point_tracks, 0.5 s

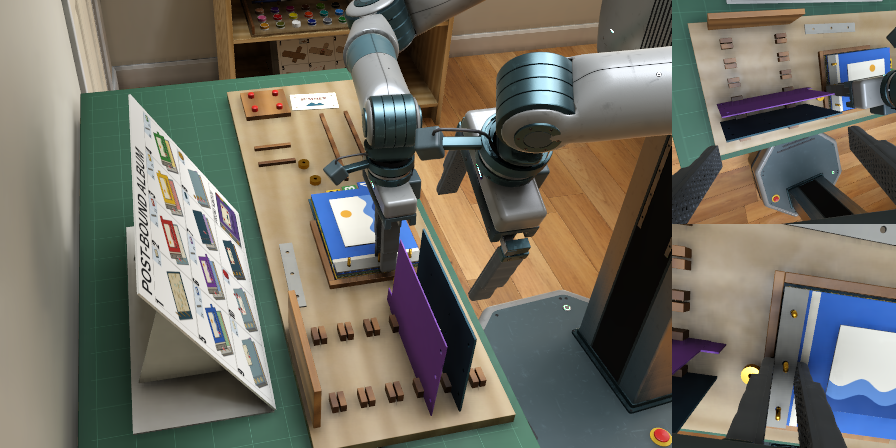R 78 52 1266, 1 75 67, -22 -65 73, 21. L 149 15 928, -11 47 88, -21 -87 44, 128. Base. Camera 924, 3 -75 -66
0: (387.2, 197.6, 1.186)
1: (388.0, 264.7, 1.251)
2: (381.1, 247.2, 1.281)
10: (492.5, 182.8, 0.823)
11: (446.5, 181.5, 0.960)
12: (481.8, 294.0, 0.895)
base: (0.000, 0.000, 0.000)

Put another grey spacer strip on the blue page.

0: (387.3, 195.5, 1.184)
1: (389.6, 266.1, 1.243)
2: (380.0, 242.2, 1.284)
